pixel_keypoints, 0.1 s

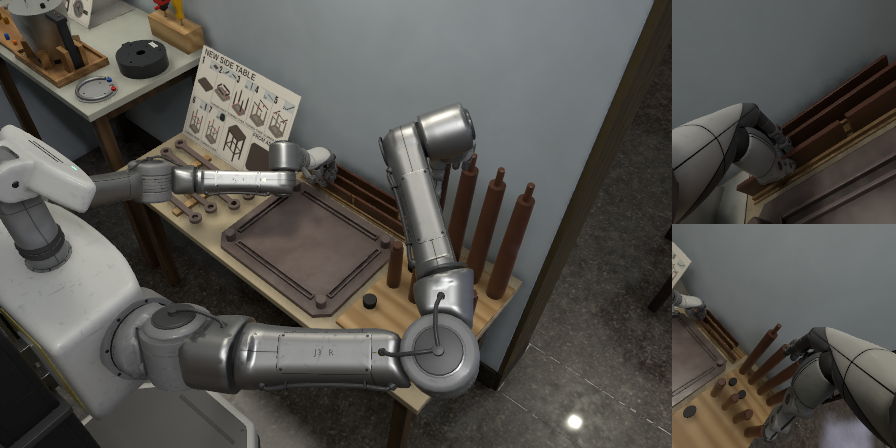R 204 -83 1112, 0 67 74, 43 -67 61, 104, tips 9 -10 133, 25 112 135, 7 113 135, -11 113 131. L -26 -130 1702, 14 55 82, -64 68 -35, 4, tips 17 -38 134, 25 -58 136, 6 -59 135, -11 -60 131. Base. Camera 1218, 0 -67 -74

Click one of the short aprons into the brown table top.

R613362500 L484388493489430494492425492t503474490i497513494m500507496r500501500
